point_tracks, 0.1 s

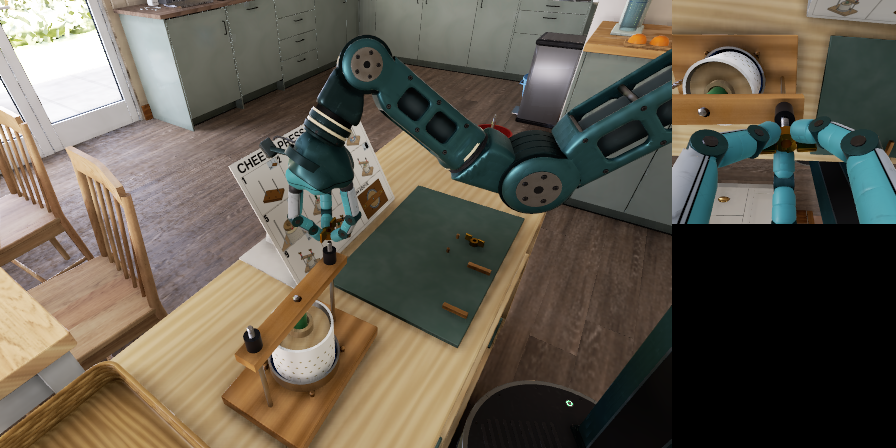R -15 8 600, 5 78 62, 87 -34 35, 13, tips 0 -12 152, 13 8 152, -15 9 152. Base. Camera 626, -3 -79 -61
0: (319.1, 160.1, 0.525)
1: (315.8, 231.9, 0.594)
2: (334.5, 224.6, 0.606)
3: (0.000, -0.012, 0.152)
4: (0.013, 0.008, 0.152)
5: (-0.015, 0.009, 0.152)
base: (0.000, 0.000, 0.000)

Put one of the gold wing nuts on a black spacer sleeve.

0: (319.8, 166.1, 0.531)
1: (319.5, 235.1, 0.602)
2: (331.1, 230.5, 0.609)
3: (-0.001, 0.003, 0.143)
4: (-0.012, 0.000, 0.137)
5: (0.011, -0.005, 0.134)
